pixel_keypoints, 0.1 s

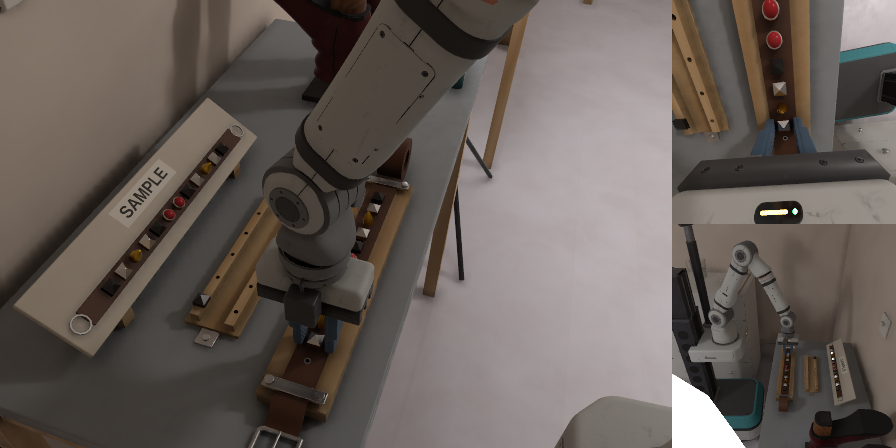R -23 126 661, -2 72 70, 94 24 -23, 27. Camera 586, 1 -72 -70

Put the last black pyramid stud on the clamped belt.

R477549490
